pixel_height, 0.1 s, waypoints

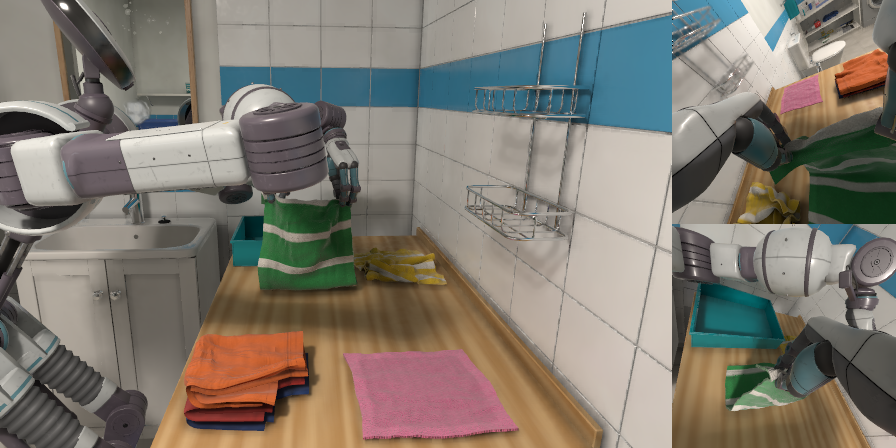R -160 256 1238, 5 100 6, 52 -8 85, 1, tips 21 42 154, 33 62 155, 6 66 156. L 20 274 1259, 3 100 -7, -47 8 88, 3, tips 21 -46 154, 29 -72 153, 6 -66 156. Base. Camera 543, 0 26 96, 100 -1 0

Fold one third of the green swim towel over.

R276207257499500501499t504530488i495482491m501489494 L345212239501500501497t503473489i500511496m500512494 B499500500
